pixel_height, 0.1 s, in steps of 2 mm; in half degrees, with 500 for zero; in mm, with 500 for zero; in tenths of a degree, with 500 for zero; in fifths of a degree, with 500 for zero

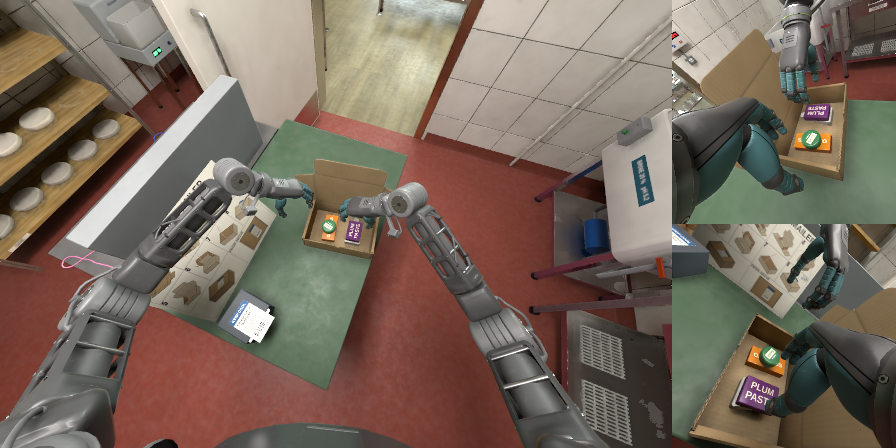R 66 663 302, -2 100 3, -94 -3 35, 64, tips 15 7 125, 21 86 125, 4 86 125, -13 87 122. L -122 617 326, 6 99 -8, -90 2 -43, 69, tips 16 -5 125, 21 -89 126, 3 -89 126, -13 -89 121. Base. Head 5 66. Camera 1663, 0 91 41, 100 0 0

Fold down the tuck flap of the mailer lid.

R358216526503532506480t500512500i500488500m500488500r500488500 L298200532495480497482t499489500i500510500m501512500r500512500 B500500500
